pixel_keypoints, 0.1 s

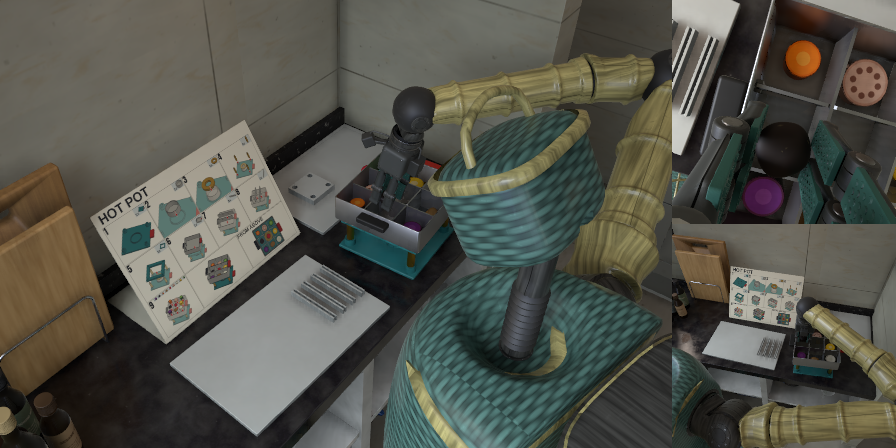R 110 -65 1461, -17 65 74, 56 -56 61, 36. Base. Camera 1121, -1 -74 -67

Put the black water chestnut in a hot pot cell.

R564397503547462511552454496 B500500500
